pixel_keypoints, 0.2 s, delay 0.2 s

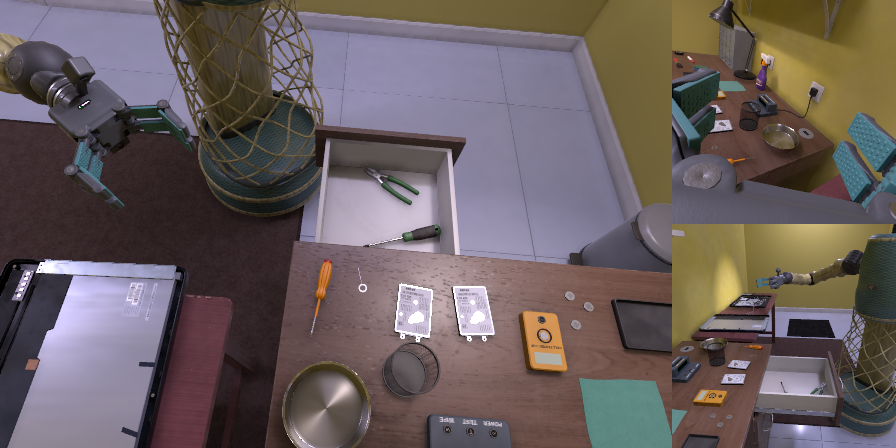R -240 -72 493, 76 62 -21, -65 68 -34, 112. Camera 916, 4 -46 -89

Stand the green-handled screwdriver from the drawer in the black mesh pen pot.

R282349520378379546312471549
